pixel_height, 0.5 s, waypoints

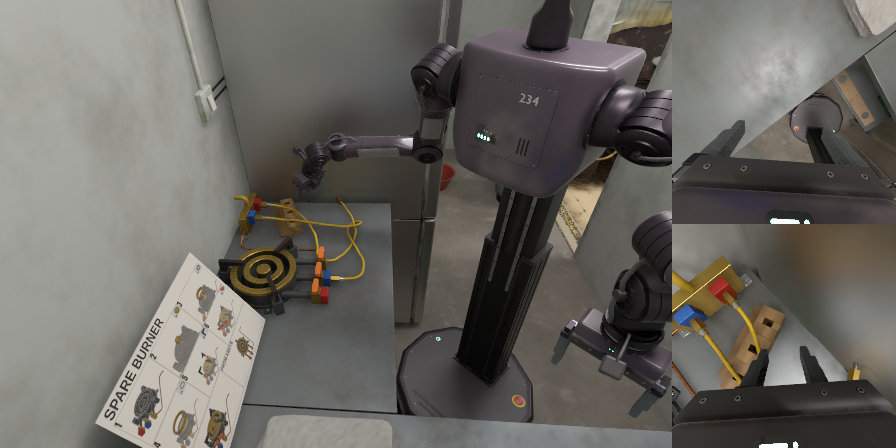R -166 811 1212, -33 89 31, 68 -1 74, 44. L 386 617 338, 0 100 0, -65 0 76, 110. Base. Camera 915, -3 62 78, 100 5 0

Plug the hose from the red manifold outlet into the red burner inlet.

R336191068501568501500 L594380298 B500500500
